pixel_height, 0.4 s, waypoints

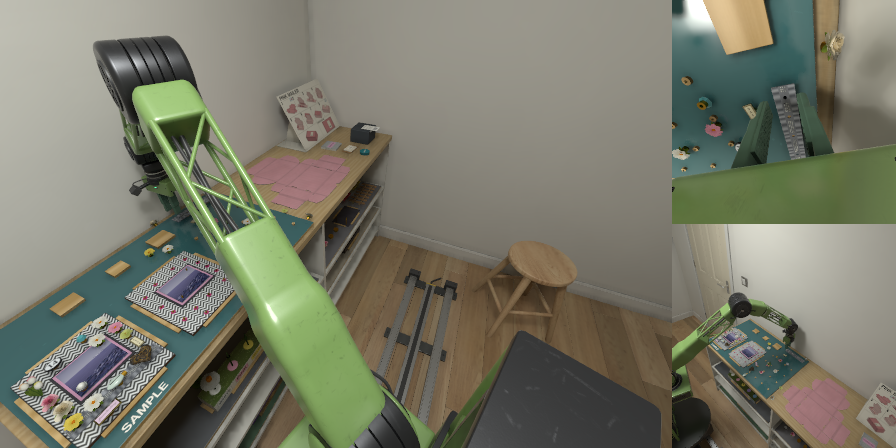R -579 612 828, 0 100 0, -92 0 38, 33. Base. Camera 671, 0 63 78, 100 0 0

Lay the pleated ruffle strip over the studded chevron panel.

R173211054501500500500 B500500500
